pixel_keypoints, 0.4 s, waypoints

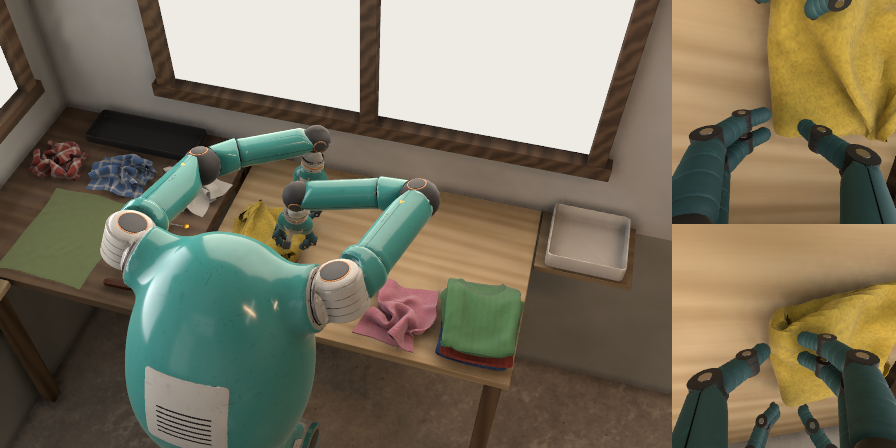R -110 51 2079, -8 50 86, -97 -24 5, 27, tips 0 -23 146, 12 22 147, -12 21 147. L -85 -39 2154, -15 75 64, -97 -24 5, 27, tips 0 23 146, 12 -21 147, -12 -21 147. Base. Camera 2407, -2 -66 -75

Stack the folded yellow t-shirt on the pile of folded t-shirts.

R460503509468540509448532509t500500500i500500500m500500500 L475435509459483509478490509t500499500i500501500m500500500 B500500500
